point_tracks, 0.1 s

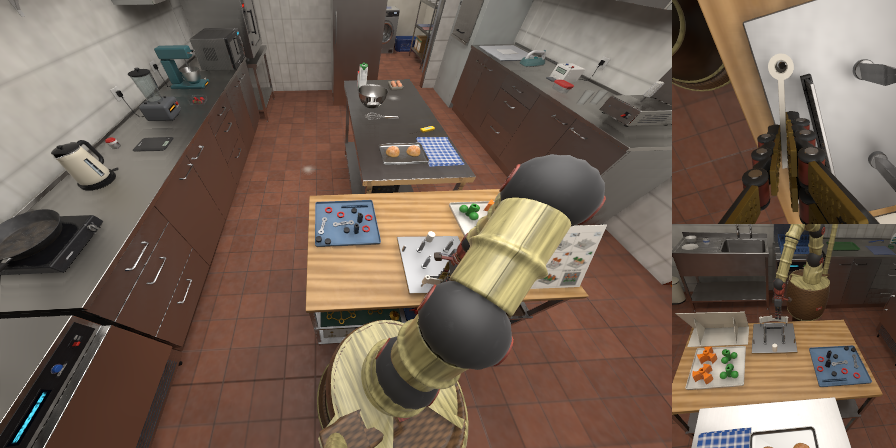R 444 236 924, 0 62 78, 22 -76 61, 4. Base. Camera 1793, 0 -63 -78
0: (454.8, 266.6, 0.830)
1: (442.8, 282.9, 0.917)
2: (442.4, 277.6, 0.931)
base: (0.000, 0.000, 0.000)

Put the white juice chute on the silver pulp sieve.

0: (454.1, 267.1, 0.834)
1: (442.3, 282.9, 0.922)
2: (441.9, 278.4, 0.934)
